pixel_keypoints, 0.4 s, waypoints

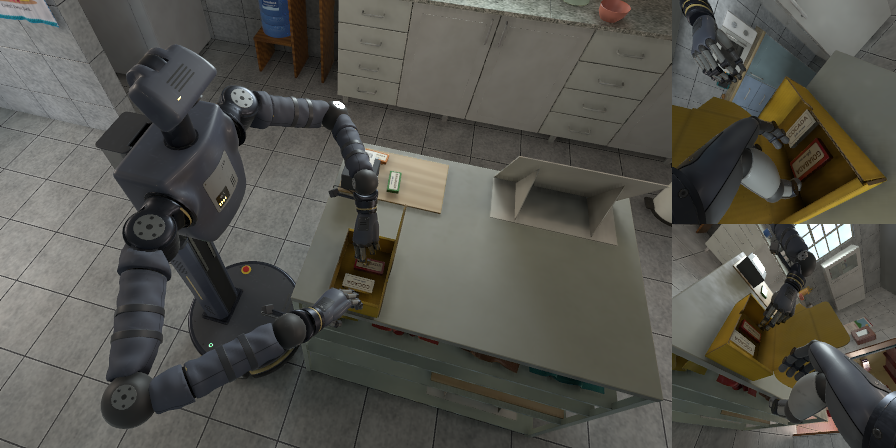R 19 229 1017, 42 49 77, 46 -84 29, 39, tips 15 20 124, 21 74 125, 4 74 125, -13 75 121, -27 77 109. L 97 82 1211, 29 61 74, 28 -79 55, 55, tips 15 -12 124, 24 -81 125, 6 -82 126, -10 -40 66, -21 -39 60. Base. Camera 2002, 1 -56 -83

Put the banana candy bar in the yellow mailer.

R486607500500648499512613501t500501500i500500500m500500500r500499500l500500500 L527476504535499505535525507t500500500i500499500m500500500r500500500l500500500 B500500500
